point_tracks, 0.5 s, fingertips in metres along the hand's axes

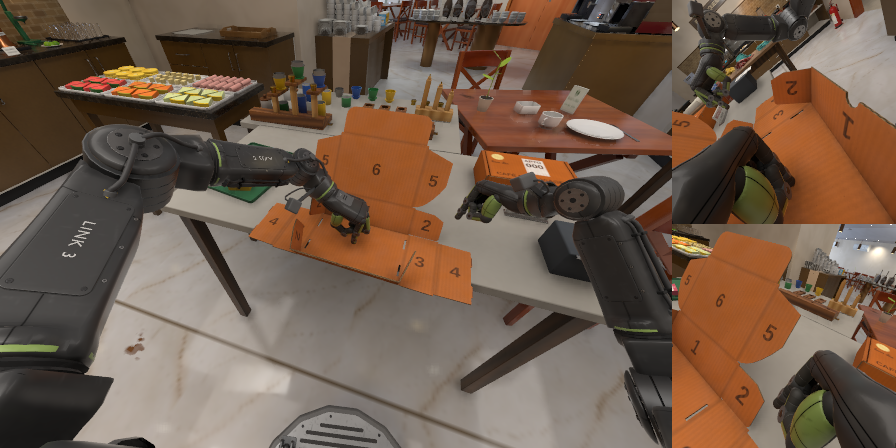R 297 -19 585, -42 56 72, -2 -79 61, 0, tips 21 44 80, 18 48 125, 6 43 74, -10 40 66, -23 39 59. L 47 40 624, 15 74 66, -94 -9 32, 0, tips 21 -43 81, 18 -45 123, 6 -44 74, -10 -40 66, -22 -38 60. Base. Head 6 45. Camera 1284, 0 -71 -71
0: (506.1, 180.7, 0.499)
1: (461.2, 218.3, 0.579)
2: (458.5, 211.8, 0.591)
3 thumb: (0.021, 0.044, 0.080)
4 index: (0.018, 0.048, 0.125)
5 middle: (0.006, 0.043, 0.074)
6 ring: (-0.010, 0.040, 0.066)
7 little: (-0.023, 0.039, 0.059)
10: (347.9, 200.9, 0.545)
11: (349.6, 238.2, 0.628)
12: (357.2, 239.0, 0.621)
13 thumb: (0.021, -0.043, 0.081)
14 index: (0.018, -0.045, 0.123)
15 middle: (0.006, -0.044, 0.074)
16 ring: (-0.010, -0.040, 0.066)
17 little: (-0.022, -0.038, 0.060)
base: (0.000, 0.000, 0.000)
head: (0.103, 0.786)

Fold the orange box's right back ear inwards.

0: (472.9, 188.6, 0.542)
1: (437.4, 224.5, 0.619)
2: (435.8, 218.8, 0.633)
10: (347.2, 205.3, 0.555)
11: (348.4, 241.3, 0.637)
12: (355.9, 242.3, 0.631)
13 thumb: (0.021, -0.044, 0.081)
14 index: (0.016, -0.054, 0.125)
16 ring: (-0.010, -0.041, 0.066)
17 little: (-0.021, -0.039, 0.060)
head: (0.101, 0.785)
